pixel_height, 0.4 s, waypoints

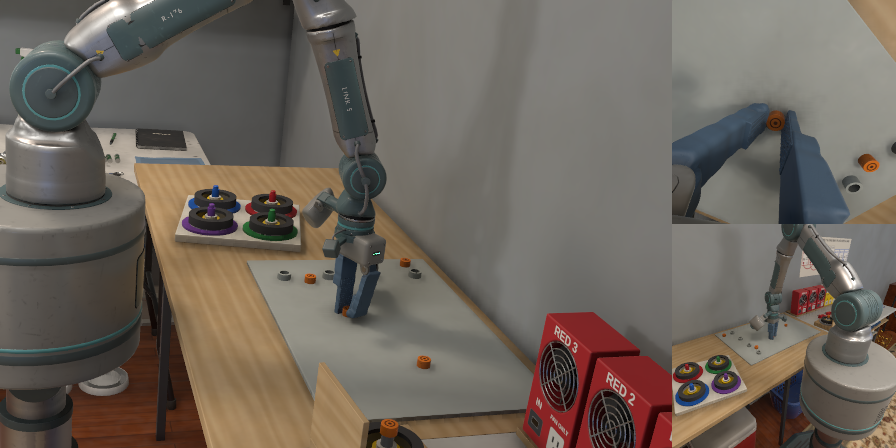R 91 656 1415, 0 100 0, -64 0 77, 20. Base. Camera 676, 4 33 94, 99 -11 0

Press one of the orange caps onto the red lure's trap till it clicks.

R345298035500499500480 B500500500
